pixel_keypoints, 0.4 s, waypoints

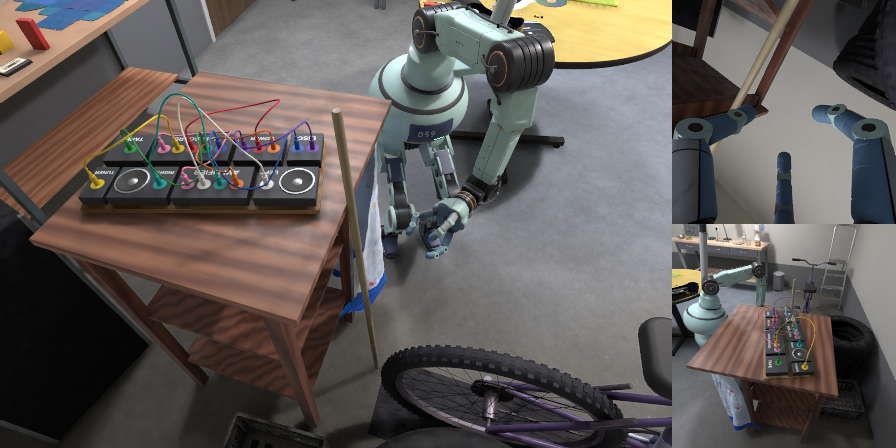R 218 41 982, -71 58 -39, 70 53 -49, 69, tips 0 -43 146, 37 21 146, -37 22 146. Base. Camera 1478, -5 -63 -77

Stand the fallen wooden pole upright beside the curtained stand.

R621455446575481446608513440t500500500i500500500m500500500
